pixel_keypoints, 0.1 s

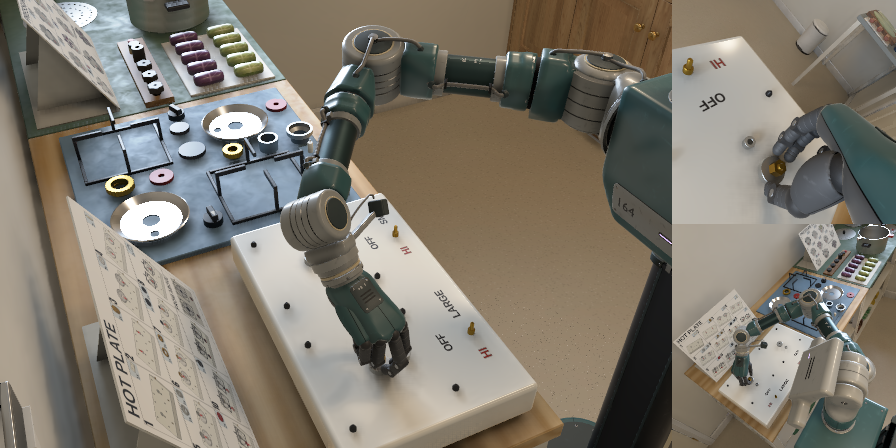R 61 184 1026, 2 76 65, 69 46 -55, 28, tips 15 25 124, 23 68 126, 6 68 125, -10 41 65, -21 39 59. Base. Camera 1767, -2 -76 -65

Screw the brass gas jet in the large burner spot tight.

R544606499528688491557698507t500505500i500497500m500498499r500500500l500500500 B500500500
